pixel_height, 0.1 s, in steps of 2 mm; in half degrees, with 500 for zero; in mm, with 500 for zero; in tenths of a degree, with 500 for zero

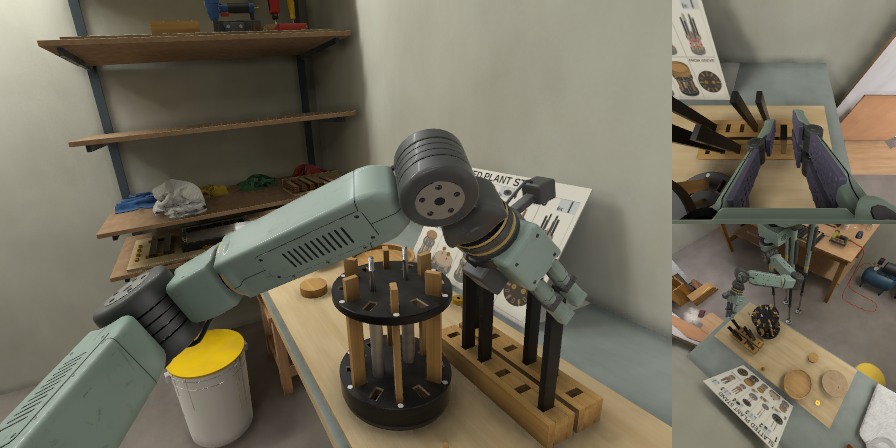R 243 250 410, 65 71 27, 38 0 -93, 21. Base. Camera 1272, -3 31 95, 100 9 0

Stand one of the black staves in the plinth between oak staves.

R552307503 B500500500
